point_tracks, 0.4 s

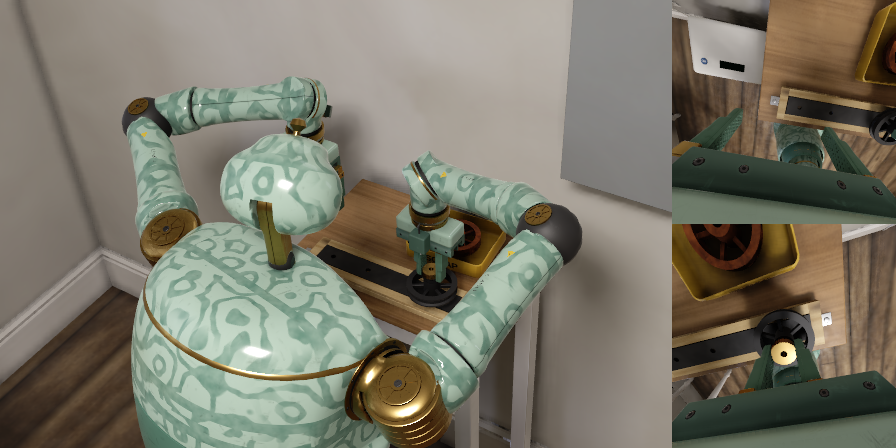R 170 83 1743, 8 76 64, 81 33 -49, 29. L -42 -58 1832, 9 76 64, 80 33 -50, 110. Base. Camera 1294, -9 -76 -65
0: (428.7, 218.1, 1.665)
1: (418.5, 264.6, 1.755)
2: (442.0, 274.2, 1.731)
10: (305.5, 140.2, 1.754)
11: (340.0, 203.3, 1.799)
12: (285.9, 181.4, 1.864)
base: (0.000, 0.000, 0.000)

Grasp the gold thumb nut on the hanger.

0: (428.3, 217.1, 1.664)
1: (428.5, 260.4, 1.757)
2: (431.7, 276.7, 1.724)
10: (305.4, 140.1, 1.754)
11: (339.9, 203.3, 1.799)
12: (285.8, 181.4, 1.864)
